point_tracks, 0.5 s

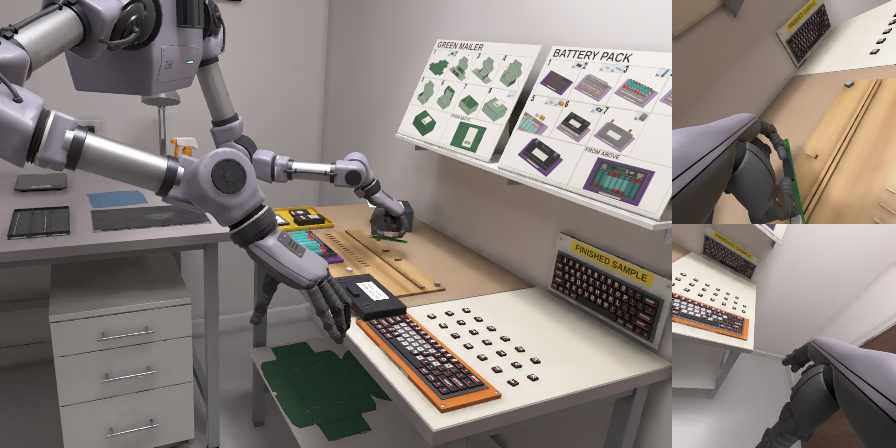R -52 134 779, -6 95 32, 99 9 -7, 96, tips 15 -12 123, 26 105 124, 5 106 125, -16 106 122, -40 102 103. L 149 39 1588, -4 94 33, -100 -4 0, 12, tips 15 -26 108, 22 -63 110, 5 -44 64, -12 -41 58, -27 -39 53. Base. Camera 593, 6 -95 -32
0: (301.0, 238.9, 0.741)
1: (256.2, 316.1, 0.783)
2: (339.2, 324.6, 0.775)
3: (0.015, -0.012, 0.123)
4: (0.026, 0.105, 0.124)
5: (0.005, 0.106, 0.125)
6: (-0.016, 0.106, 0.122)
7: (-0.040, 0.102, 0.103)
10: (390.9, 196.1, 1.549)
11: (382.2, 236.8, 1.588)
12: (393.6, 237.2, 1.588)
13: (0.015, -0.026, 0.108)
14: (0.022, -0.063, 0.110)
15: (0.005, -0.044, 0.064)
16: (-0.012, -0.041, 0.058)
17: (-0.027, -0.039, 0.053)
base: (0.000, 0.000, 0.000)

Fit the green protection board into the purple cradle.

0: (301.2, 238.8, 0.741)
1: (256.3, 316.1, 0.783)
2: (339.4, 324.6, 0.774)
10: (367.8, 193.3, 1.560)
11: (362.5, 234.5, 1.594)
12: (367.9, 233.2, 1.606)
13: (0.016, -0.031, 0.107)
14: (0.021, -0.059, 0.108)
16: (-0.011, -0.041, 0.058)
